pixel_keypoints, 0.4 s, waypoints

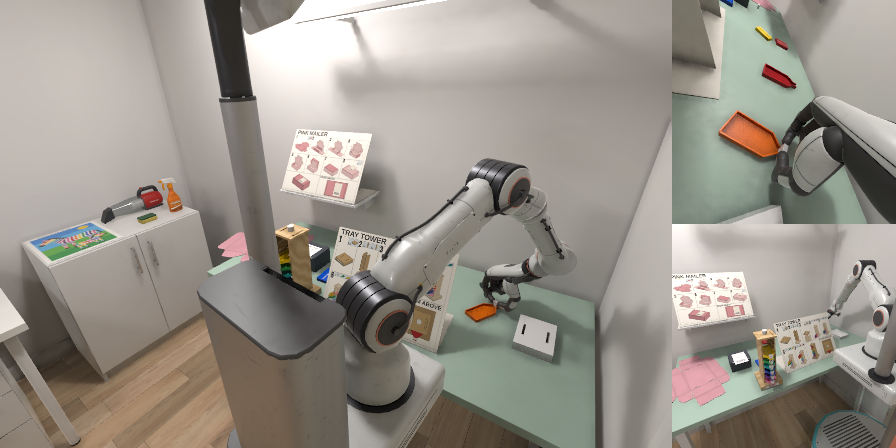R 558 281 1109, 4 91 42, -38 -37 85, 4, tips 25 48 154, 26 83 156, 9 64 89, -15 61 79, -31 59 72. Base. Camera 1561, -5 -91 -42

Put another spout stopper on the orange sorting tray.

R664577502662625498654616506t500499500i500501500m500500500r500500500l501500500 B500500500
